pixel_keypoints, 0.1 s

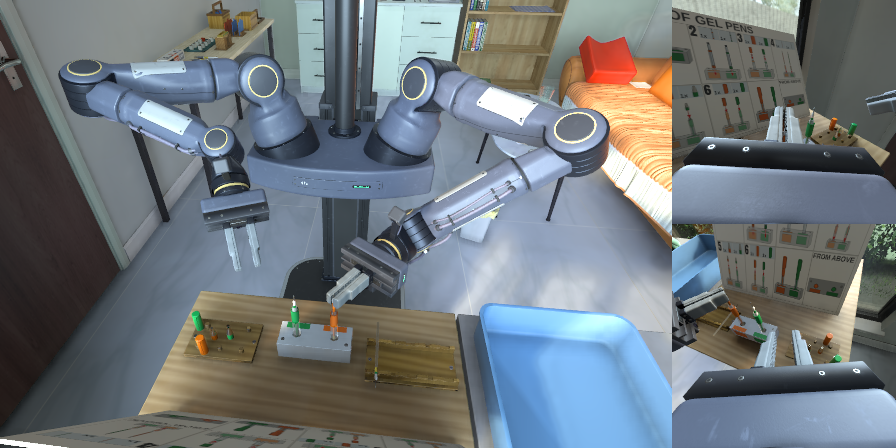R -153 64 678, 27 92 -28, -95 20 -25, 22. L 1 117 629, -66 46 -59, -75 -41 52, 3. Base. Camera 1401, 0 -78 -62

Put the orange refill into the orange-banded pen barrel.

R397460500 L544556509493607513506621509 B500500500
